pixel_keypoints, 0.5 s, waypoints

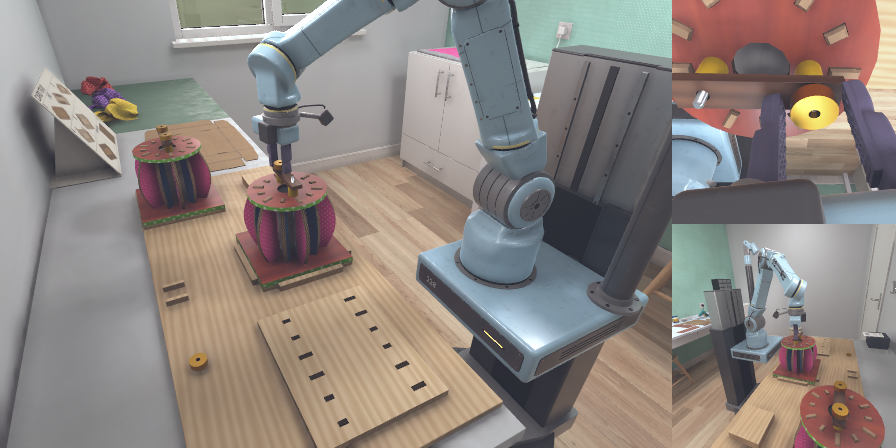R -101 -115 810, 0 85 53, -66 -39 64, 35. Base. Camera 540, 0 -85 -53

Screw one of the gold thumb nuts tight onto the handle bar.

R448318517466406543439409490
